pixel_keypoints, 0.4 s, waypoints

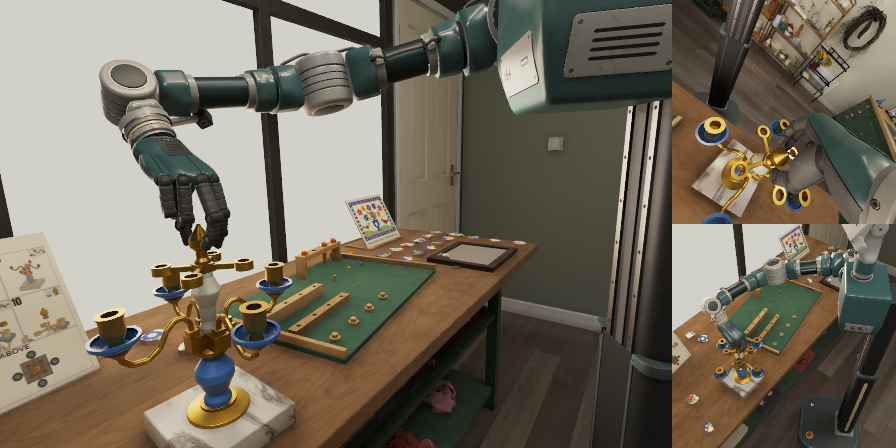R -185 18 500, 5 98 18, 80 7 -59, 37, tips 15 20 125, 24 72 125, 6 73 125, -10 40 66, -22 39 59. Base. Camera 399, -4 -98 -19

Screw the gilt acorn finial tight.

R354386503353517501375522506t500499499i500500500m500500500r500500500l500500499 B500500500
